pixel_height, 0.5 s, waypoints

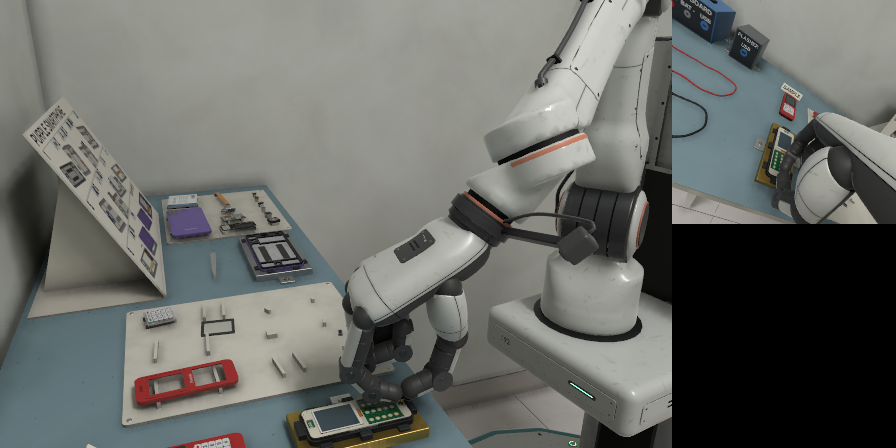R 63 375 501, 0 100 1, -99 0 -14, 0, tips 25 56 154, 27 76 157, 9 63 92, -14 60 82, -31 58 74. Base. Camera 394, 0 34 94, 100 1 0

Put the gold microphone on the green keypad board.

R399402015499500500500t500502499i500497499m500499504r500499503l501500501 B500500500
